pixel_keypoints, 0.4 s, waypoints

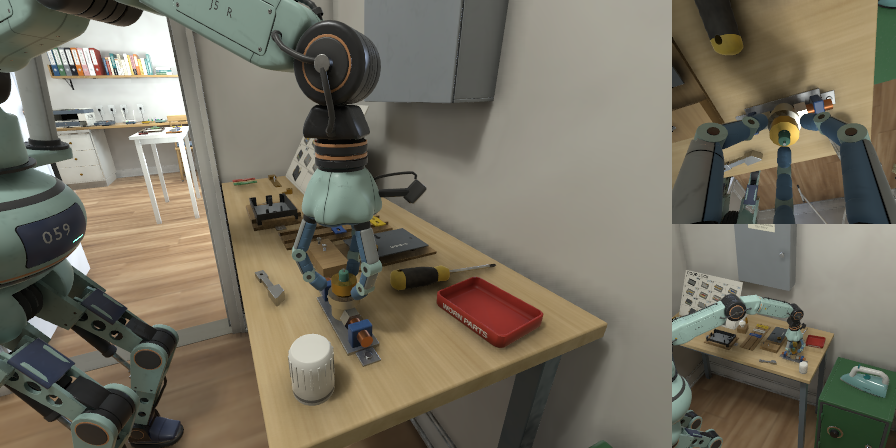R 10 72 415, 3 92 38, -43 35 -83, 43, tips 0 -29 147, 26 15 147, -25 15 146. Camera 296, -3 -92 -38

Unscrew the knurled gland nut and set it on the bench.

R505450501513566489498595514t500507500i493496500m505497500
